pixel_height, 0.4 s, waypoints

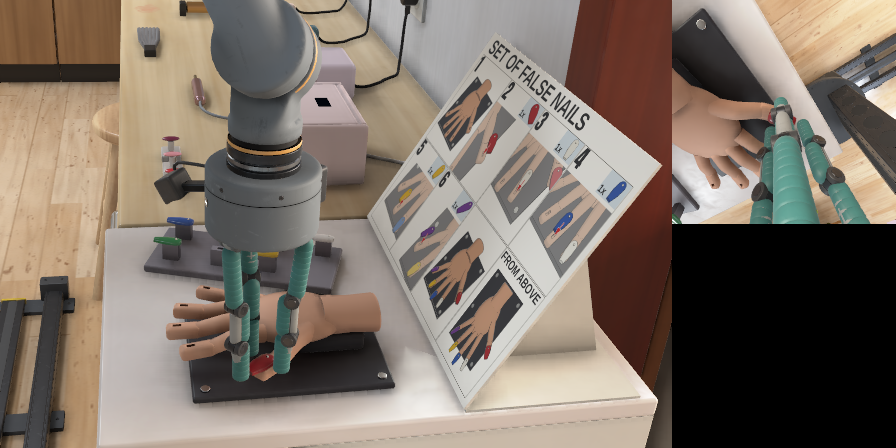R -43 514 715, 0 100 0, 37 0 -93, 30. Camera 574, 3 46 89, 100 -6 0

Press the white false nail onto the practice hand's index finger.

R256348068500504500502
